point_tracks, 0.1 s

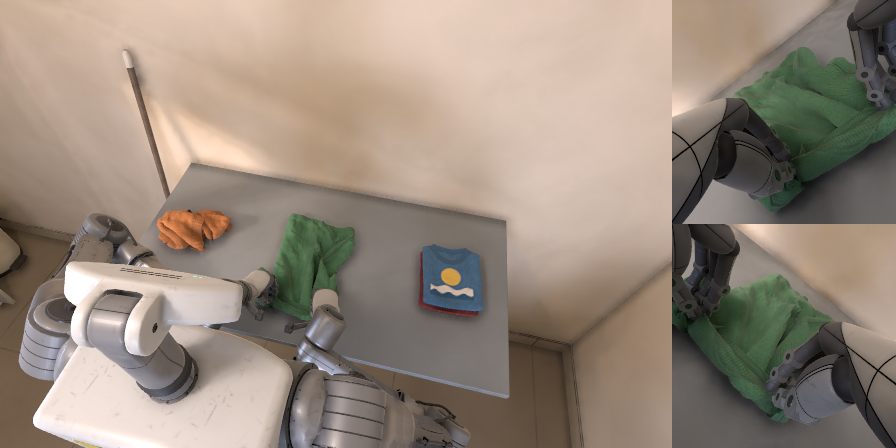R -48 255 1155, -8 56 83, 6 -82 56, 0, tips 19 50 132, 31 59 136, 7 60 136, -11 53 131. L -191 217 1184, 8 59 80, -39 76 -52, 0, tips 19 -53 131, 22 -66 137, 5 -57 134, -11 -55 131. Base. Camera 1104, 1 -62 -79
0: (320.1, 296.1, 1.056)
1: (317.7, 317.0, 1.150)
2: (318.3, 310.2, 1.161)
3: (0.019, 0.050, 0.132)
4: (0.031, 0.059, 0.136)
5: (0.007, 0.060, 0.136)
6: (-0.011, 0.053, 0.131)
10: (259.2, 278.1, 1.088)
11: (267.0, 301.2, 1.179)
12: (270.3, 295.2, 1.189)
13: (0.019, -0.053, 0.131)
14: (0.022, -0.066, 0.137)
15: (0.005, -0.057, 0.134)
16: (-0.011, -0.055, 0.131)
base: (0.000, 0.000, 0.000)

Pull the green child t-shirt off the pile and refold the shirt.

0: (319.9, 296.4, 1.055)
1: (317.5, 318.5, 1.147)
2: (318.1, 311.0, 1.159)
3: (0.017, 0.038, 0.134)
4: (0.026, 0.064, 0.135)
5: (0.007, 0.064, 0.135)
6: (-0.011, 0.064, 0.131)
10: (259.3, 278.4, 1.087)
11: (266.3, 302.4, 1.176)
12: (270.3, 295.3, 1.189)
13: (0.016, -0.037, 0.134)
14: (0.025, -0.064, 0.135)
15: (0.006, -0.064, 0.135)
16: (-0.011, -0.063, 0.131)
